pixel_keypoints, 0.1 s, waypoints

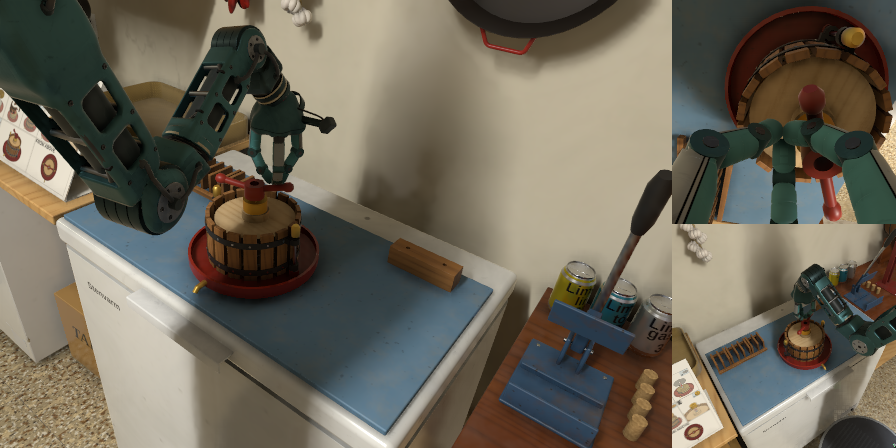R -108 -85 902, -9 83 54, -77 29 -57, 3, tips 0 -10 153, 7 4 152, -9 5 152. Base. Camera 611, 8 -84 -54

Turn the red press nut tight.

R442347464447441468433448464t500500500i504502502m500500500 B500500500
